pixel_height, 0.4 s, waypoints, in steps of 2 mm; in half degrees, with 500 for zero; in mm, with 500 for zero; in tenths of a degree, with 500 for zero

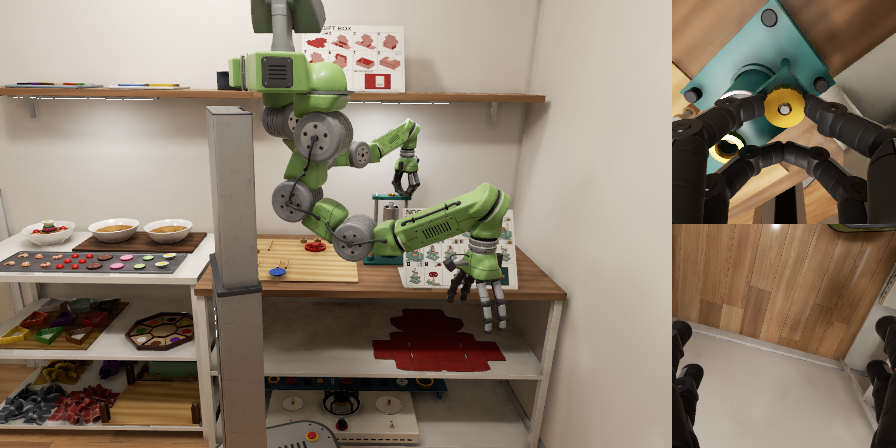R 325 508 959, 0 100 0, -32 0 95, 126, tips 18 -74 147, 18 74 147, -18 74 147, -18 -74 147. L 287 452 1857, -1 100 1, 76 1 -65, 20, tips 20 18 145, 18 -18 145, -18 -4 141, -18 5 141. Base. Camera 1522, 0 30 95, 100 -1 0

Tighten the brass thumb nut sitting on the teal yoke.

R474310507 L404191537500501500503t500501500i500499500m500499500r500501500 B500500500
